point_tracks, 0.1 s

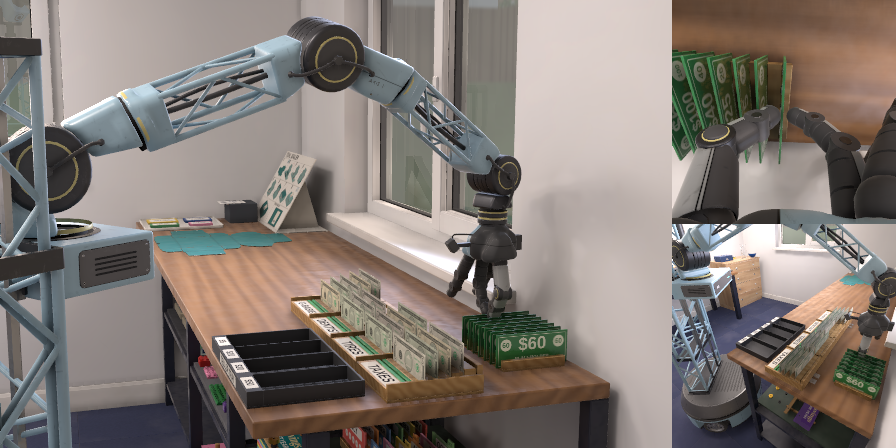R 315 173 1869, 0 99 15, -29 -15 94, 7, tips 0 -17 176, 30 122 159, 0 13 178, -30 122 159. Base. Camera 539, 0 -99 -15
0: (490.6, 250.1, 1.850)
1: (491.9, 309.2, 1.856)
2: (486.0, 306.2, 1.882)
3: (0.000, -0.017, 0.176)
4: (0.030, 0.122, 0.159)
5: (0.000, 0.013, 0.178)
6: (-0.030, 0.122, 0.159)
base: (0.000, 0.000, 0.000)

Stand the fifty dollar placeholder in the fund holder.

0: (490.6, 250.0, 1.850)
1: (491.2, 308.8, 1.859)
2: (486.6, 306.4, 1.879)
3: (0.000, -0.013, 0.176)
4: (0.030, 0.124, 0.157)
5: (0.000, 0.009, 0.178)
6: (-0.030, 0.124, 0.157)
